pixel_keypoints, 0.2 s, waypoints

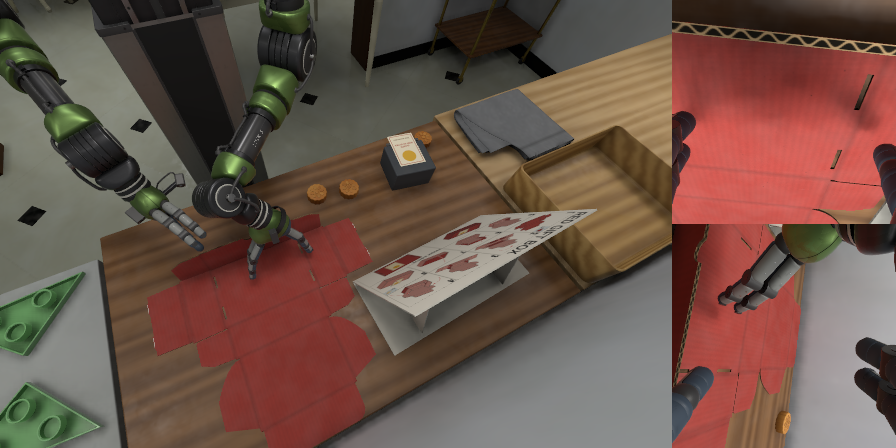R -292 36 627, 73 67 13, 37 -22 -90, 99, tips 0 -59 145, 12 57 147, -12 57 147. L -134 85 729, 8 70 71, 90 -35 24, 126, tips 0 73 146, 12 -69 148, -12 -74 147. Base. Camera 736, 3 -47 -88

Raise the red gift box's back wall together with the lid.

R314504439360572456364563447t500500500i500500500m500500500 L433498502472534501415568500t500501499i500495498 B500500500
